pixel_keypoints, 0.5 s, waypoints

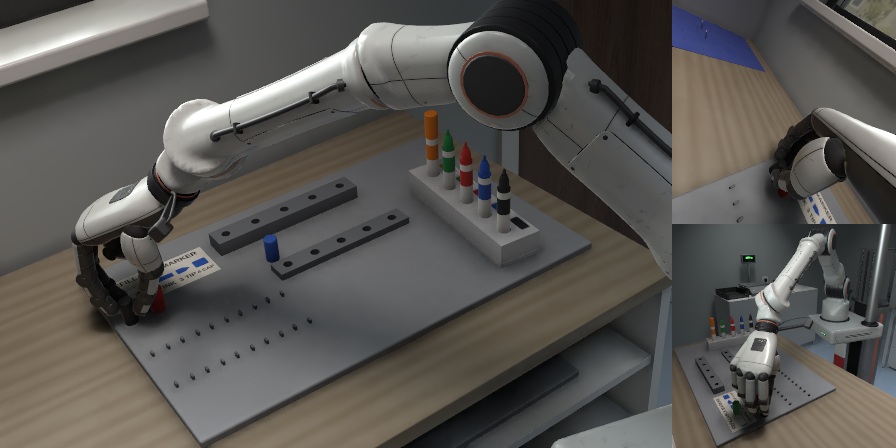R -278 101 1330, 2 81 59, -96 -16 25, 15, tips 22 48 177, 33 85 178, 9 83 178, -14 57 93, -30 55 85. Base. Camera 858, -9 -82 -56

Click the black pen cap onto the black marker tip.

R278503501302614501282609500t500504499i500498500m500497499r500501498l500500498 B500500500
